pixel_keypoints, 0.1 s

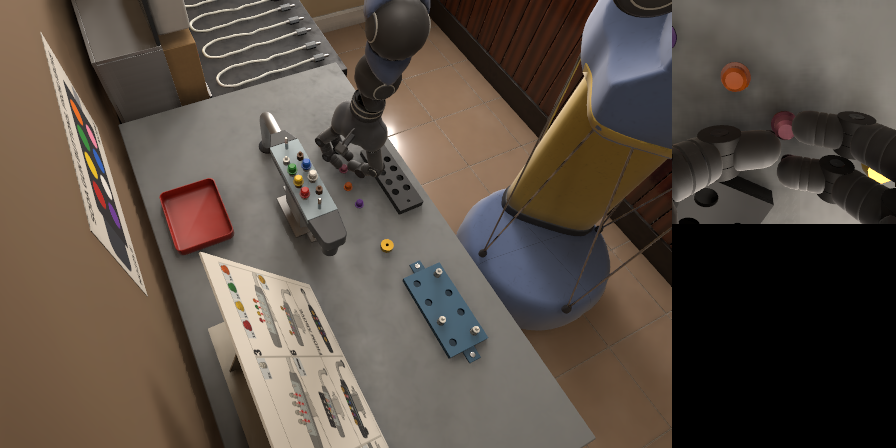R 23 -127 951, -17 43 89, -81 -57 12, 2, tips 0 -14 159, 15 14 161, -15 7 158. Base. Camera 769, 6 -50 -86

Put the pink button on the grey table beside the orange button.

R522362504513415503506409503t500505497i500493497m500500500 B500500500
